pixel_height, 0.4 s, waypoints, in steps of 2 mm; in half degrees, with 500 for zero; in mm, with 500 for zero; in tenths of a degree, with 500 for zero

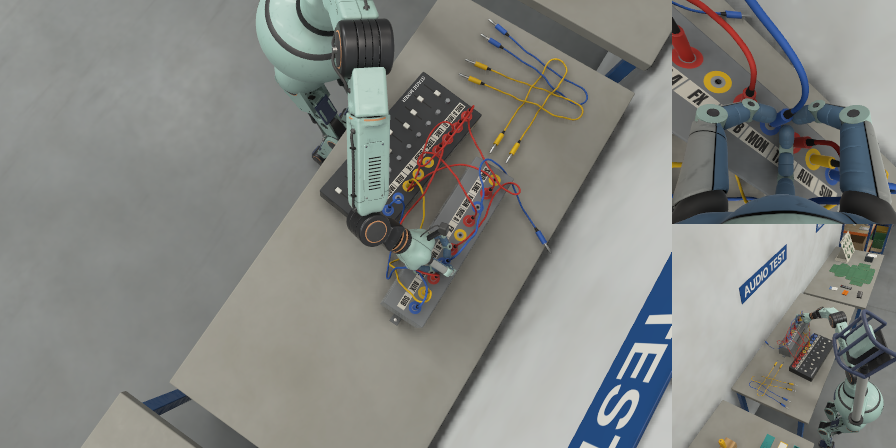R 260 1162 147, 77 58 -25, -30 -2 -95, 18, tips 0 -18 133, 14 9 132, -12 10 132. Base. Camera 2143, 0 98 21, 100 0 0

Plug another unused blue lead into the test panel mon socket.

R447261494511486541503t500499500i502500501m496498501 B500500500
